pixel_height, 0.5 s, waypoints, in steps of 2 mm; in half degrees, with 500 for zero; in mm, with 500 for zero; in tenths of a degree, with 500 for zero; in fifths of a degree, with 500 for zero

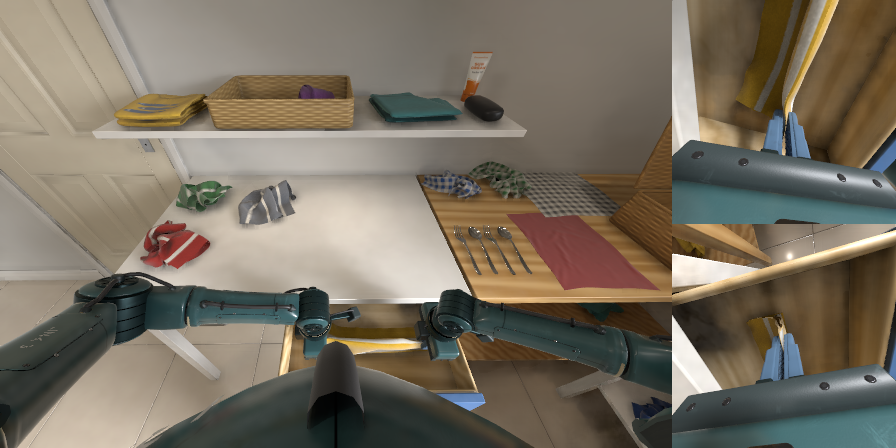R 224 626 234, 0 100 10, 1 10 -100, 3. L -45 627 237, -1 100 10, 2 10 -99, 6. Base. Head 0 43. Camera 1403, 0 68 73, 100 0 0

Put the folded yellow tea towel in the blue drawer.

R426362376505500500497 L317361376505500500502 B500500500 E501499
